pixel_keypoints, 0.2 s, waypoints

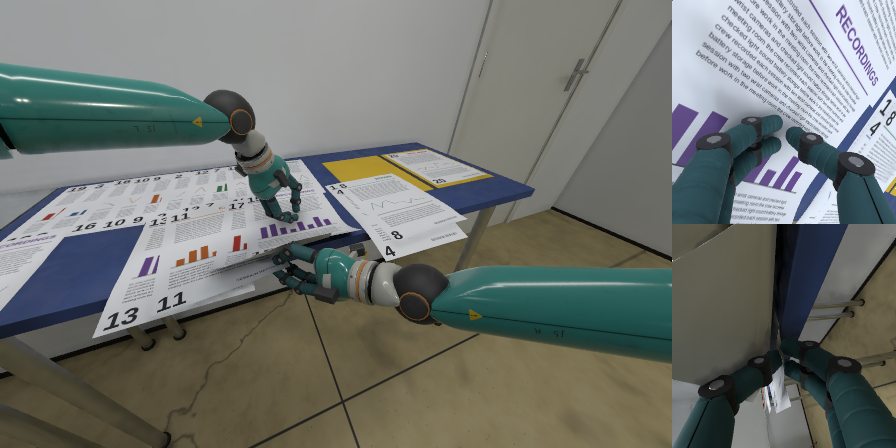R -95 73 400, -85 -5 52, 23 86 46, 0, tips 0 -9 147, 12 5 148, -12 5 148. L -101 -30 519, 24 53 81, 48 -79 38, 3, tips 0 10 145, 12 -9 147, -12 -10 147. Base. Head 0 35. Camera 1042, 0 -82 -57

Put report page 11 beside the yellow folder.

R504577501t500506497i500494497m500494497 L431426502460473504452488499t500500500i500495502m500497501 B500500500
